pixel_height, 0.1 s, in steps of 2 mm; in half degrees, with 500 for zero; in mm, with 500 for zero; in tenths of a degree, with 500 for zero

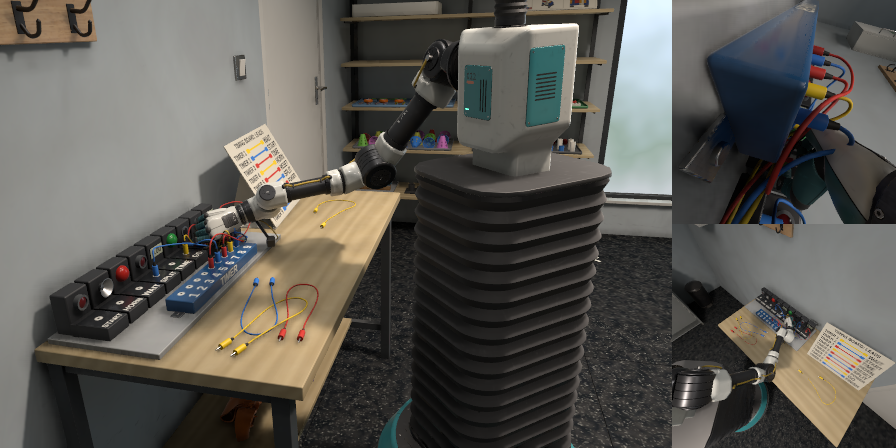R -403 532 1379, -87 41 28, -35 -10 -93, 0, tips 14 36 106, 18 57 108, 7 45 63, -10 44 56, -22 42 51. Base. Camera 1307, -1 34 94, 100 3 0

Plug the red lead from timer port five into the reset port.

R197242383501500499500t507520487i505479486m500500500r500500499l500500500 B500500500
